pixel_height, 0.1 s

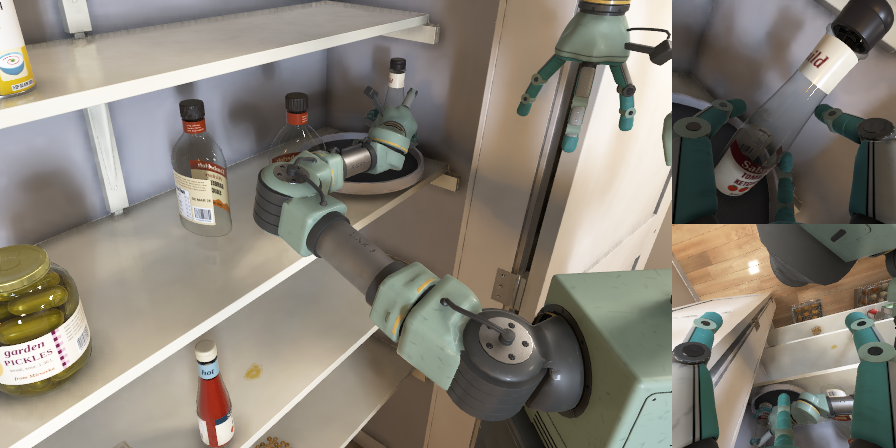R 344 247 708, 0 100 0, -99 0 -11, 142, tips 0 -82 147, 71 41 147, -71 41 147. L 154 382 1132, 22 3 97, 40 -92 -6, 82, tips 0 47 146, 49 -27 147, -39 -20 146. Camera 509, 1 51 86, 100 -2 0

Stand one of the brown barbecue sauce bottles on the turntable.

R571122262500500500500 L400113127500500500548t500525501i521486500m475483501
